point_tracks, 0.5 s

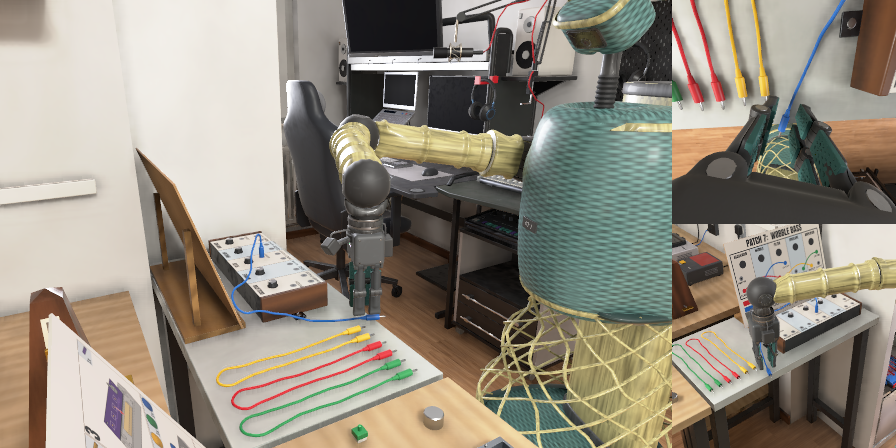R 55 148 913, 1 95 31, -16 -31 94, 26. Base. Camera 471, -1 -95 -31
0: (364.2, 241.4, 0.875)
1: (366.1, 305.7, 0.891)
2: (361.0, 294.7, 0.934)
base: (0.000, 0.000, 0.000)

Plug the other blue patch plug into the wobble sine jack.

0: (363.0, 254.5, 0.888)
1: (364.5, 316.9, 0.907)
2: (360.3, 306.9, 0.945)
